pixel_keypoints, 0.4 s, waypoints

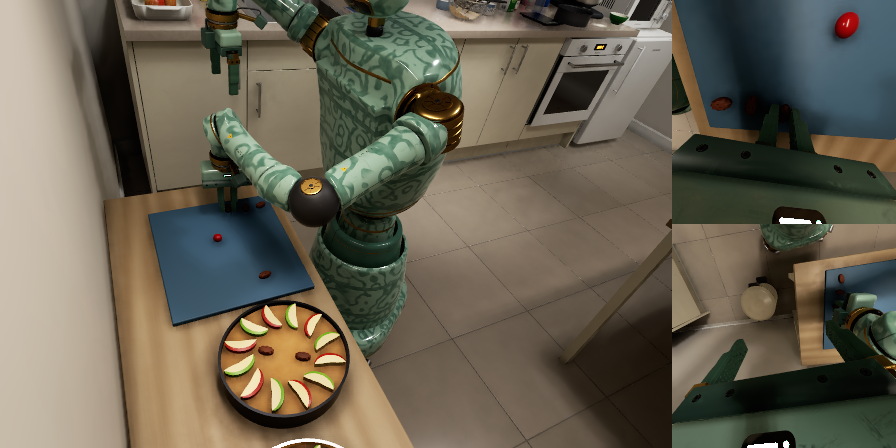R -265 -345 1008, -14 75 65, 50 62 -60, 110. L -265 -45 1040, -13 75 65, -95 10 -30, 16. Base. Camera 704, 14 -75 -65

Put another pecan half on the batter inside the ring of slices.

R387203500 L390394467386459471398457469
